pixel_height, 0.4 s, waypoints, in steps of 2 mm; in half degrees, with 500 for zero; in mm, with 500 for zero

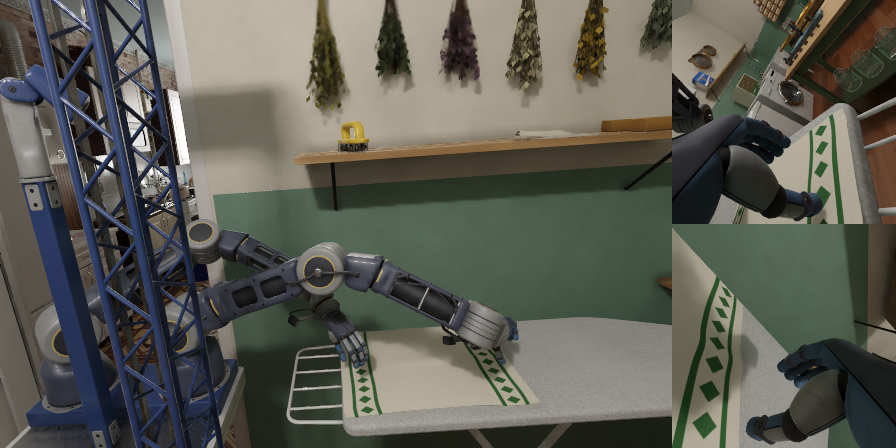R 359 512 760, 36 92 17, 48 -34 81, 54, tips 12 6 105, 17 72 105, 4 73 105, -10 73 102. L -3 525 769, 27 94 -20, -49 31 82, 55, tips 12 -6 105, 18 -72 105, 3 -73 106, -10 -73 102. Camera 1470, -2 24 97, 100 7 0

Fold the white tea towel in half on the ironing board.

R494341470469475494501t500500500i500500500m500500500r500500500 L351351468526525500499t500500500i500500500m500500499r500500500
